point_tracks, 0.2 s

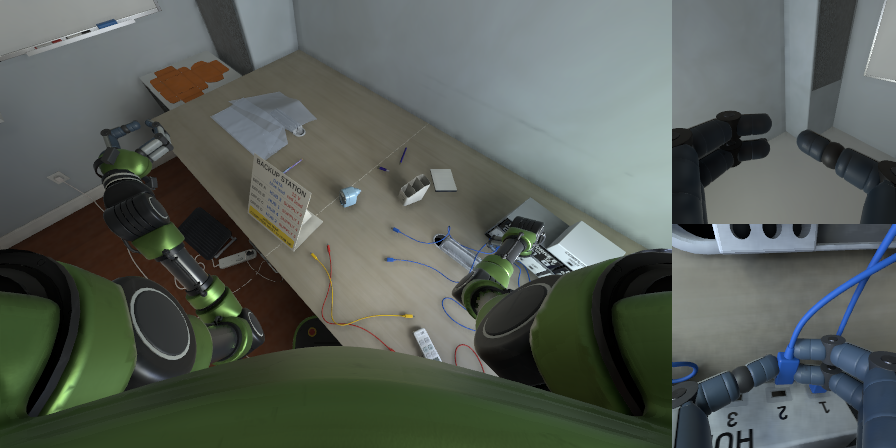R 670 107 935, 1 20 98, -76 -64 13, 8, tips 0 -11 127, 12 14 130, -12 14 130. L -434 -230 512, 9 -93 35, -99 -12 -6, 20, tips 0 19 129, 12 -18 131, -12 -18 131. Base. Head 0 62. Camera 1654, 0 -47 -88
0: (518.4, 245.8, 0.817)
1: (498.3, 250.8, 0.933)
2: (492.6, 246.4, 0.937)
3: (0.000, -0.011, 0.127)
4: (0.012, 0.014, 0.130)
5: (-0.012, 0.014, 0.130)
10: (122.7, 166.5, 0.470)
11: (135.9, 120.9, 0.511)
12: (154.0, 123.5, 0.513)
13: (0.000, 0.019, 0.129)
14: (0.012, -0.018, 0.131)
15: (-0.012, -0.018, 0.131)
base: (0.000, 0.000, 0.000)
head: (-0.001, 1.081)

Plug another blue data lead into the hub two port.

0: (519.9, 244.5, 0.820)
1: (498.9, 249.0, 0.936)
2: (494.8, 245.9, 0.939)
3: (0.000, 0.000, 0.119)
4: (0.012, 0.002, 0.124)
5: (-0.012, 0.002, 0.124)
10: (122.7, 166.4, 0.470)
11: (135.9, 120.8, 0.511)
12: (154.1, 123.4, 0.513)
14: (0.012, -0.017, 0.131)
15: (-0.012, -0.019, 0.131)
head: (-0.002, 1.081)
